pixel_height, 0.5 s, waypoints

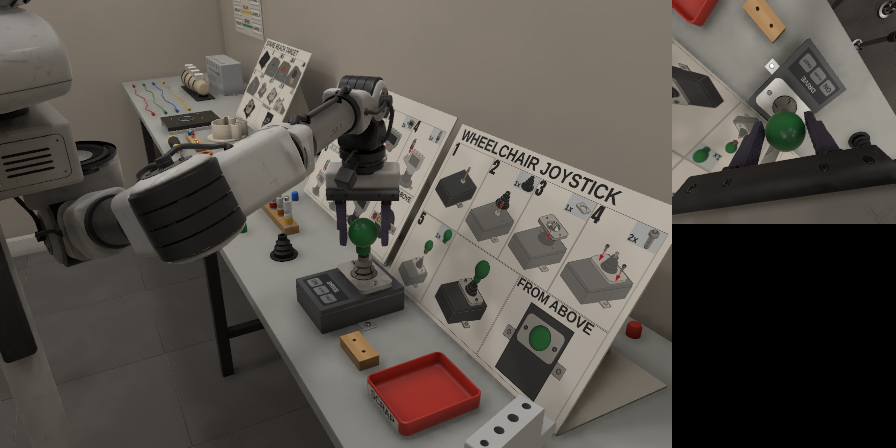R 29 418 821, 0 100 0, -100 0 10, 55. Base. Camera 541, -2 43 90, 100 4 0

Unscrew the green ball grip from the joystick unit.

R363236124500631501500
